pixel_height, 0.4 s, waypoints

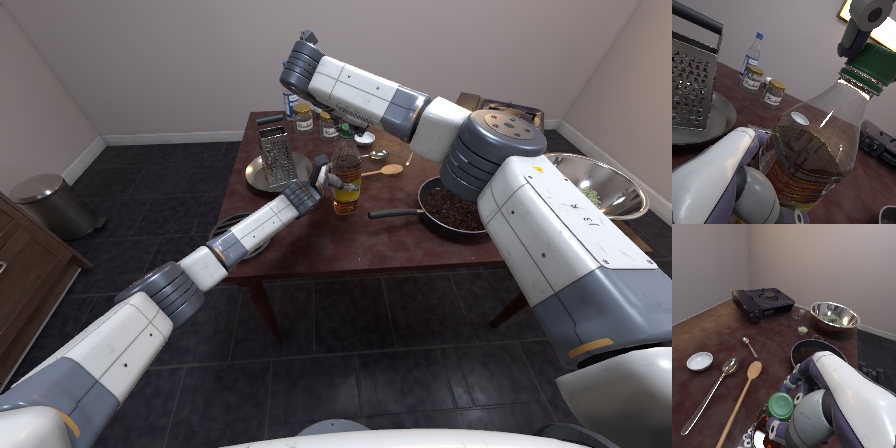R 32 336 613, -9 88 46, 98 0 18, 18, tips 15 23 124, 15 68 125, 6 43 71, -10 41 63, -21 39 57. L 35 502 617, 81 45 36, 40 0 -91, 69, tips 15 -4 125, 21 -87 126, 4 -89 125, -13 -90 121, -28 -88 110. Base. Camera 611, 0 75 66, 100 0 0

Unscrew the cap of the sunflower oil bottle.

R349126275500413501485t501517496i502482495m500500496r500500495l500501497 L347178109500500501485t499446485i501518499m501514499r501508500l501501500 B500500500
